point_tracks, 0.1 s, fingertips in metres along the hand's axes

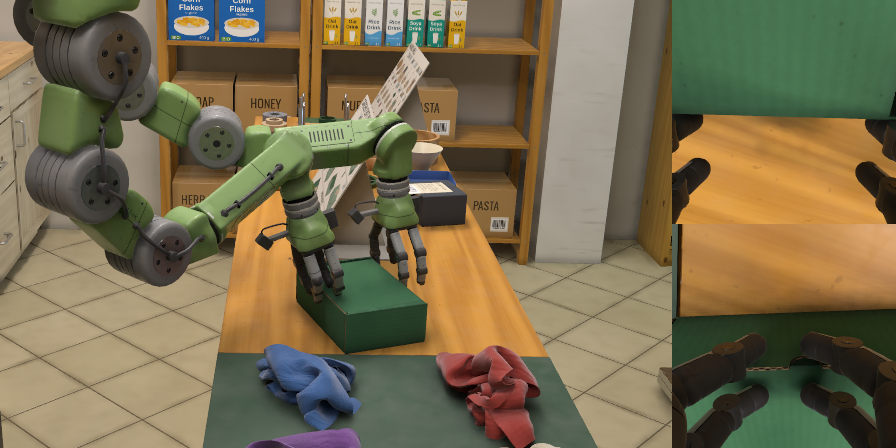R -22 111 1739, 22 88 41, -37 -32 87, 20, tips 19 -18 147, 18 18 146, -18 18 146, -18 -18 147. L 115 84 1863, 7 94 34, -38 -29 88, 100, tips 19 58 146, 18 -58 147, -18 -57 146, -18 57 146. Base. Camera 1592, 3 -94 -33
0: (306.1, 225.9, 1.689)
1: (326.3, 291.2, 1.721)
2: (318.0, 282.7, 1.756)
3 thumb: (0.019, -0.018, 0.147)
4 index: (0.018, 0.018, 0.146)
5 middle: (-0.018, 0.018, 0.146)
6 ring: (-0.018, -0.018, 0.147)
10: (393.5, 207.4, 1.822)
11: (383.4, 257.9, 1.916)
12: (411.2, 279.0, 1.811)
13 thumb: (0.019, 0.058, 0.146)
14 index: (0.018, -0.058, 0.147)
15 middle: (-0.018, -0.057, 0.146)
16 ring: (-0.018, 0.057, 0.146)
base: (0.000, 0.000, 0.000)

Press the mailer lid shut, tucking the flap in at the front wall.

0: (305.2, 218.3, 1.679)
1: (326.9, 285.5, 1.706)
2: (315.8, 274.3, 1.752)
3 thumb: (0.019, -0.027, 0.147)
4 index: (0.018, 0.026, 0.146)
5 middle: (-0.018, 0.026, 0.146)
6 ring: (-0.018, -0.028, 0.147)
10: (393.7, 197.2, 1.825)
11: (385.2, 249.3, 1.912)
12: (409.7, 267.5, 1.819)
13 thumb: (0.019, 0.049, 0.146)
14 index: (0.018, -0.049, 0.147)
15 middle: (-0.018, -0.048, 0.146)
16 ring: (-0.018, 0.048, 0.146)
